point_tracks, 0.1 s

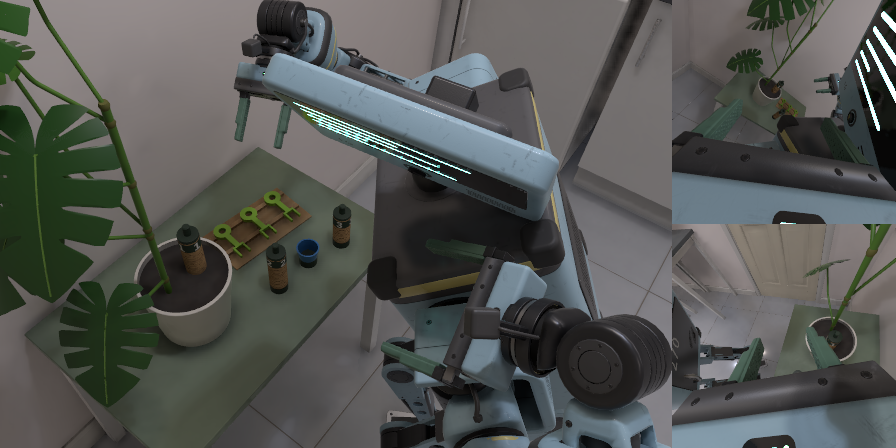R -135 -150 1069, -20 98 1, -97 -20 12, 60. L 87 79 649, -67 -15 72, 42 -88 20, 110. Base. Camera 1226, 2 -64 -77
0: (271.6, 69.5, 1.068)
1: (280.0, 141.1, 1.064)
2: (236.2, 132.8, 1.074)
10: (517.1, 329.0, 0.562)
11: (440.2, 243.1, 0.662)
12: (392.1, 354.6, 0.636)
base: (0.000, 0.000, 0.000)

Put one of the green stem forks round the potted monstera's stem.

0: (262.3, 82.2, 1.110)
1: (273.2, 151.3, 1.113)
2: (230.7, 144.4, 1.120)
10: (517.0, 329.1, 0.562)
11: (440.0, 243.2, 0.662)
12: (392.0, 354.8, 0.636)
